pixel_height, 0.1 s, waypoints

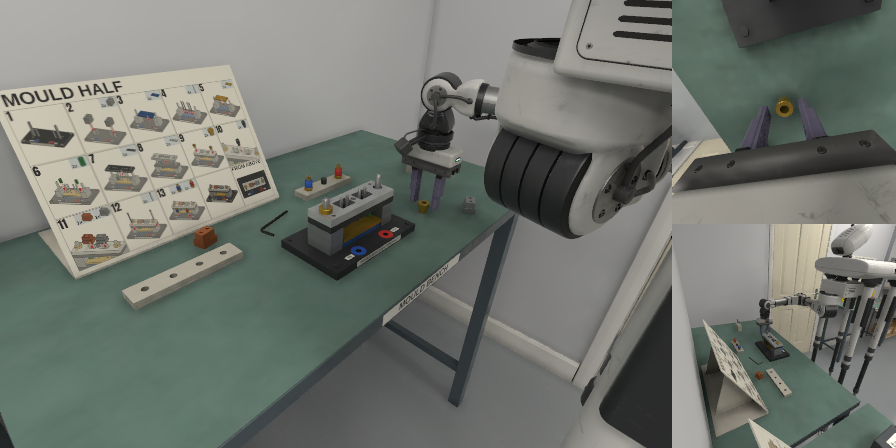R 205 387 774, 0 100 0, -74 0 67, 40. Base. Camera 418, 2 51 86, 100 -4 0

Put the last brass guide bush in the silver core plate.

R424200028499501500460 B500500500
